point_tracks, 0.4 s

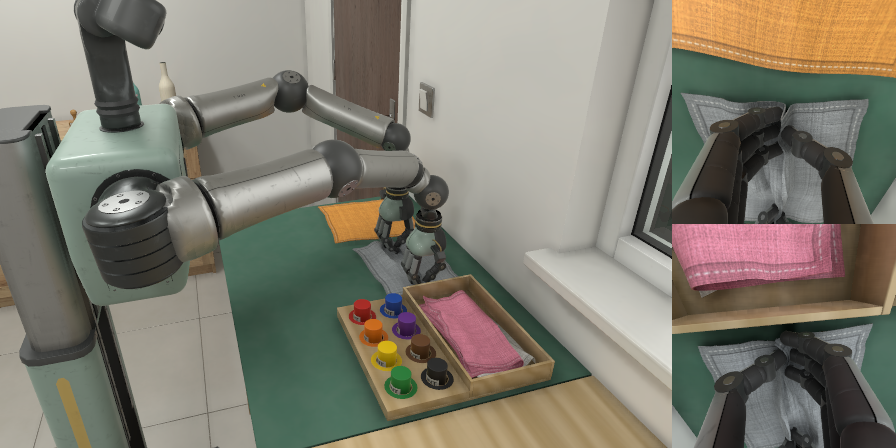R 212 137 1256, 0 89 46, -96 13 -24, 1, tips 0 -6 142, 23 5 144, 0 12 146, -23 6 144. L 162 56 1412, 2 89 46, 97 -14 22, 0, tips 0 6 142, 23 -10 144, 0 -12 146, -23 -5 144. Base. Camera 721, -2 -89 -46
0: (426.2, 236.0, 1.200)
1: (426.3, 278.7, 1.258)
2: (418.4, 280.0, 1.253)
3: (0.000, -0.006, 0.142)
4: (0.023, 0.005, 0.144)
5: (0.000, 0.012, 0.146)
6: (-0.023, 0.006, 0.144)
10: (395.9, 203.8, 1.357)
11: (397.9, 243.1, 1.414)
12: (391.0, 244.2, 1.410)
13: (0.000, 0.006, 0.142)
14: (0.023, -0.010, 0.144)
15: (0.000, -0.012, 0.146)
16: (-0.023, -0.005, 0.144)
base: (0.000, 0.000, 0.000)

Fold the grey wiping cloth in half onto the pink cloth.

0: (426.5, 234.4, 1.200)
1: (426.6, 277.2, 1.258)
2: (418.9, 278.5, 1.253)
3: (0.000, 0.003, 0.138)
4: (0.023, 0.003, 0.143)
5: (0.000, 0.003, 0.143)
6: (-0.023, 0.003, 0.143)
10: (396.2, 202.4, 1.356)
11: (398.2, 241.8, 1.413)
12: (391.3, 242.9, 1.408)
13: (0.000, -0.003, 0.137)
14: (0.023, -0.009, 0.144)
15: (0.000, -0.004, 0.143)
16: (-0.023, -0.004, 0.143)
